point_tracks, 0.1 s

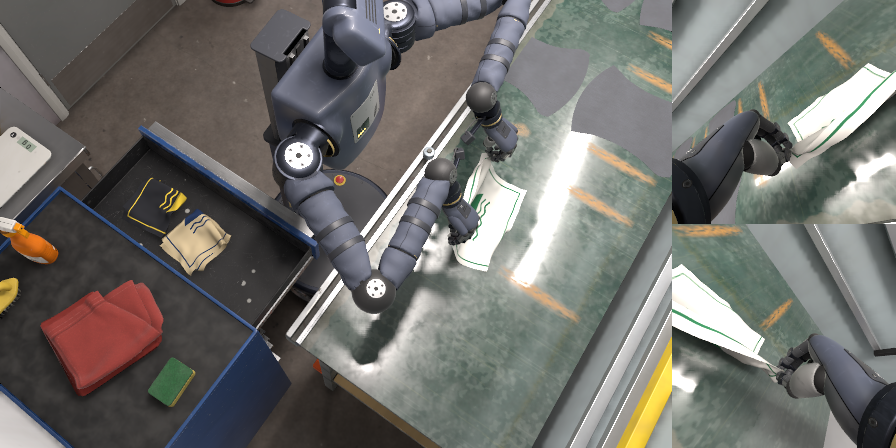R 300 15 1507, -18 46 87, 87 48 -7, 0, tips 16 47 122, 22 57 126, 5 54 124, -13 51 121, -28 53 109. L 424 -190 1609, -7 28 96, -87 -48 8, 0, tips 15 -46 121, 21 -58 125, 4 -54 123, -12 -52 122, -27 -54 109. Base. Camera 1581, -2 -38 -92
0: (470.3, 206.0, 1.403)
1: (449.0, 226.9, 1.508)
2: (455.9, 230.6, 1.506)
3: (0.016, 0.047, 0.122)
4: (0.022, 0.057, 0.126)
5: (0.005, 0.054, 0.124)
6: (-0.013, 0.051, 0.121)
7: (-0.028, 0.053, 0.109)
10: (505.6, 134.7, 1.494)
11: (487.1, 151.7, 1.609)
12: (493.7, 155.2, 1.608)
13: (0.015, -0.046, 0.121)
14: (0.021, -0.058, 0.125)
15: (0.004, -0.054, 0.123)
16: (-0.012, -0.052, 0.122)
17: (-0.027, -0.054, 0.109)
base: (0.000, 0.000, 0.000)

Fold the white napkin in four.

0: (478.2, 205.1, 1.380)
1: (457.2, 227.2, 1.485)
2: (464.3, 231.0, 1.483)
3: (0.017, 0.059, 0.116)
4: (0.020, 0.044, 0.121)
5: (0.005, 0.051, 0.123)
10: (513.8, 132.8, 1.472)
11: (495.4, 150.7, 1.588)
12: (502.1, 154.2, 1.586)
13: (0.017, -0.062, 0.114)
14: (0.020, -0.044, 0.120)
15: (0.004, -0.051, 0.122)
